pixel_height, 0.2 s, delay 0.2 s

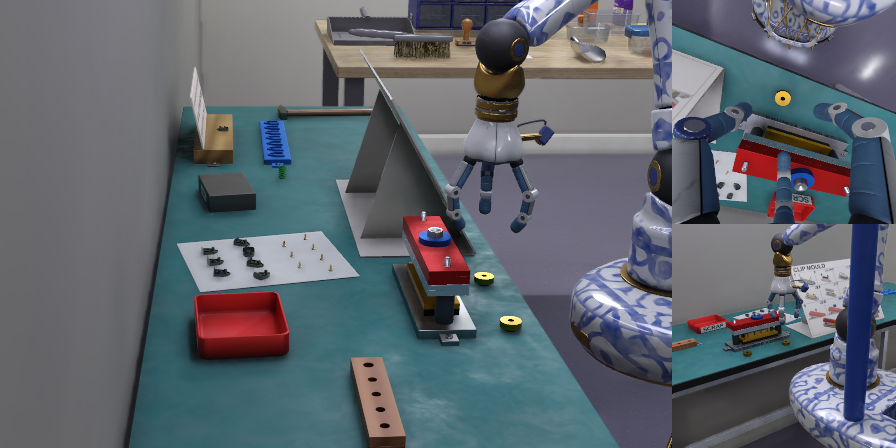R 234 513 1483, -1 100 0, -7 0 -100, 78, tips 0 -49 147, 40 23 146, -40 23 147. Base. Camera 623, 1 34 94, 100 -2 0

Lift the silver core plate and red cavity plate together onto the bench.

R470202137500564499511t500496500i505503500m495503500 B500500500
